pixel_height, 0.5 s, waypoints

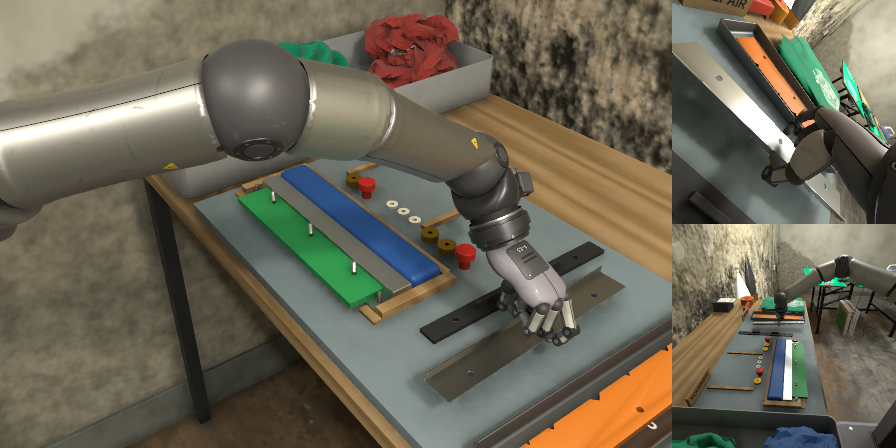R 204 535 556, 0 100 0, 60 0 -80, 20, tips 14 16 91, 15 61 92, 5 37 53, -8 36 47. Base. Camera 582, -2 57 82, 100 3 0

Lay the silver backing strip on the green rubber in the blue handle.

R469286071501458499485t500513496i502485493m500500500r500500500 B500500500
